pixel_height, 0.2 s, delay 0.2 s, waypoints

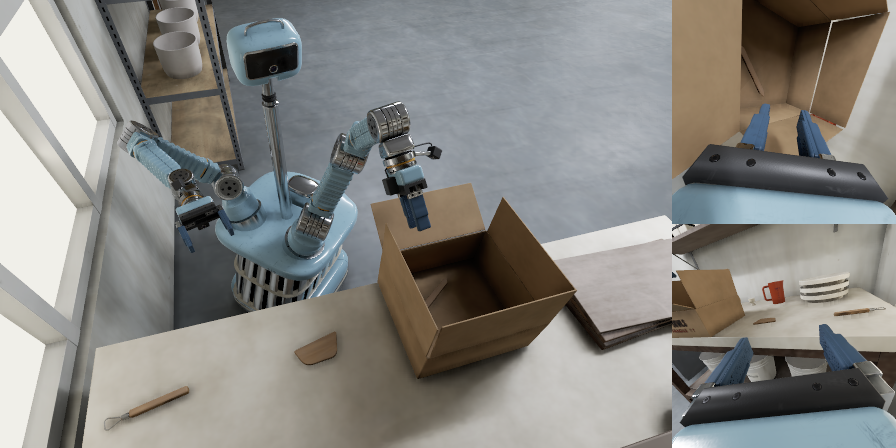R -319 766 598, 53 0 -85, -85 -1 -53, 94. L 179 633 534, 32 72 -61, 17 -68 -71, 40. Camera 860, 0 77 64, 100 0 0

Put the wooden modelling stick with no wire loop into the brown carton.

R209237094 L391201270509539475501
